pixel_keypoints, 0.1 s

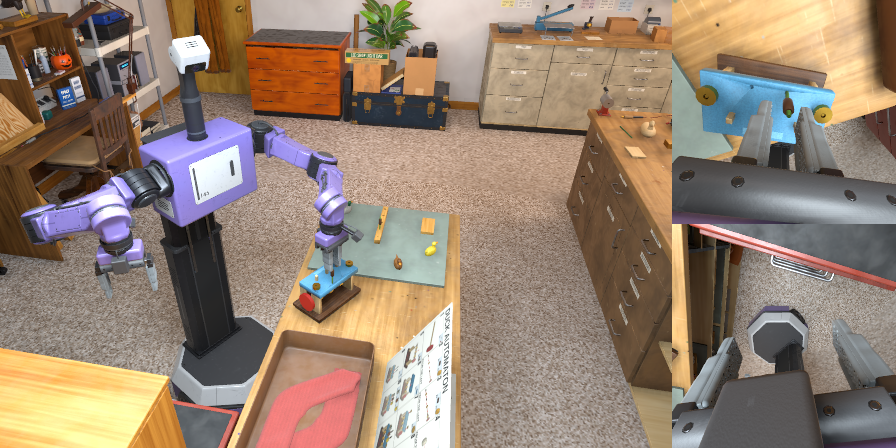R -493 153 1207, 1 83 56, -97 15 -20, 94. L -10 120 1507, 2 84 54, -68 41 -61, 26. Base. Camera 1130, -1 -83 -56

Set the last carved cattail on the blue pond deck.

R284534500 L502490523496545521509533524 B500500500
